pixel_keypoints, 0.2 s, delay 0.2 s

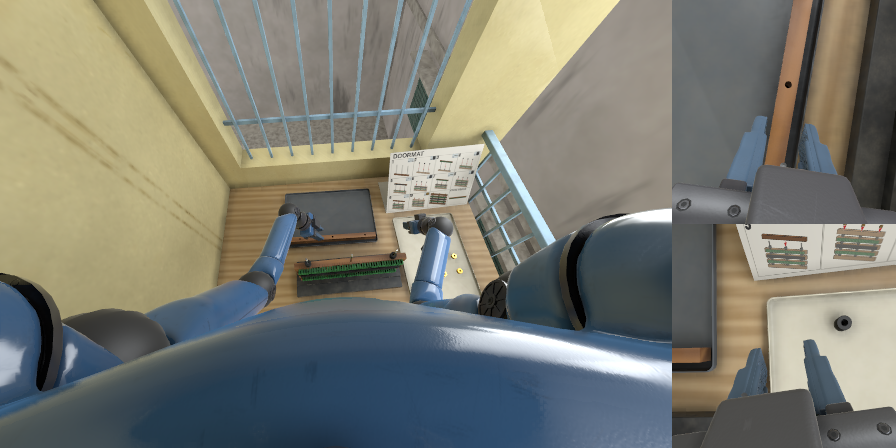R 320 2 961, -11 -5 99, 98 -19 10, 38. L -72 43 989, 43 37 82, 8 89 -44, 33. Base. Camera 988, 0 -44 -90

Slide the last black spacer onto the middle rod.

R594502566577497561588496556 L468498500 B500500500
